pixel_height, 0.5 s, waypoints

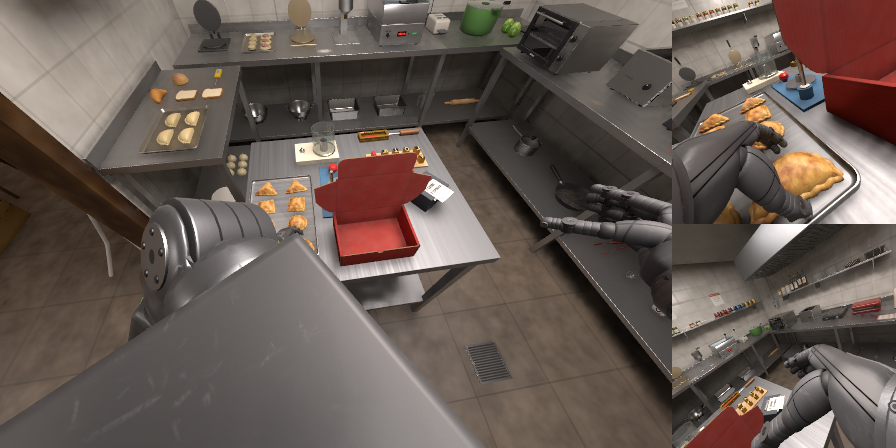R 308 226 177, -41 45 79, 88 -3 47, 81, tips 13 -10 103, 18 89 104, 3 90 105, -11 90 102, -24 88 86. L -130 689 379, 38 92 6, 2 5 -100, 69, tips 13 1 104, 20 -80 105, 5 -80 105, -8 -34 56, -18 -33 50. Base. Head 50 56. Camera 712, 0 83 56, 100 0 0

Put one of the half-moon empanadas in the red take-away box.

R576206486500500500500 L298244017500500500490t500495500i500505500m500505500r500500500l500501500 B500500500
